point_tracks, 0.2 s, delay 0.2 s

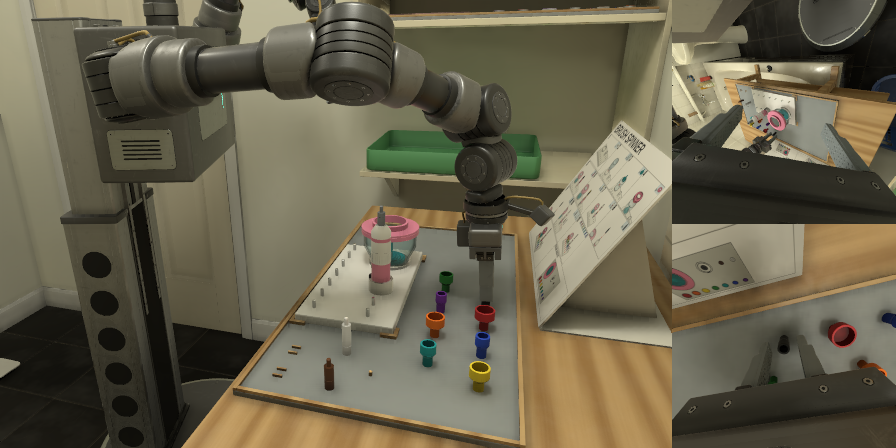R 250 105 849, 10 94 32, -30 33 -89, 36. L -44 -315 1173, -6 96 -28, 54 26 80, 110. Base. Camera 440, -2 -94 -35
0: (485.3, 217.7, 0.811)
1: (486.5, 279.1, 0.874)
2: (485.2, 294.1, 0.824)
10: (319.0, 40.0, 1.206)
11: (331.2, 98.1, 1.225)
12: (298.6, 70.9, 1.121)
base: (0.000, 0.000, 0.000)

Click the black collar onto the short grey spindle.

0: (485.3, 220.2, 0.813)
1: (486.2, 284.8, 0.864)
2: (485.6, 292.3, 0.839)
10: (318.9, 39.9, 1.206)
11: (331.1, 98.1, 1.224)
12: (298.4, 70.8, 1.121)
